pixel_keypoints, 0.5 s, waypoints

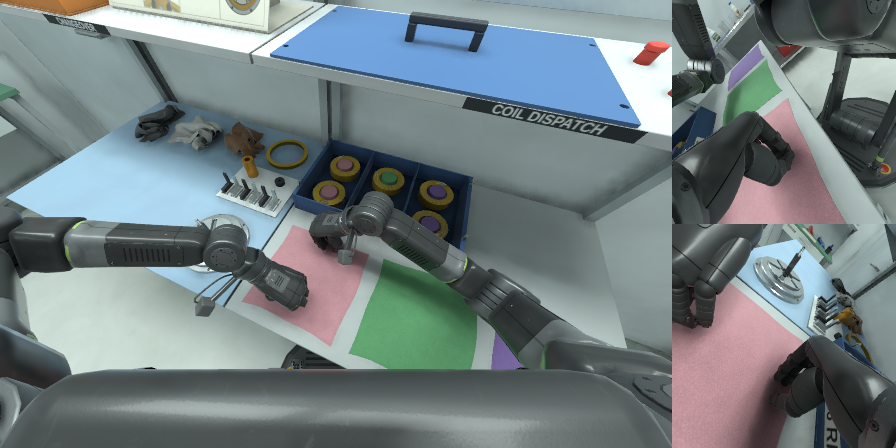R -32 60 632, -3 54 84, -92 -34 19, 16, tips 14 17 125, 21 48 125, 4 48 126, -12 47 122, -27 49 109. L -107 196 544, 3 56 83, -92 -31 24, 0, tips 14 -39 121, 21 -44 123, 5 -44 122, -12 -47 122, -28 -48 110. Base. Head 0 54. Camera 576, 0 -55 -83

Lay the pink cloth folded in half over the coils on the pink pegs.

R488497505491533506485529501t500519500i500500501m500499500r500501500l500501500 L444596499452616500459621500t502497504i501498501m499497503r500500500l500500500 B500500500 E500500
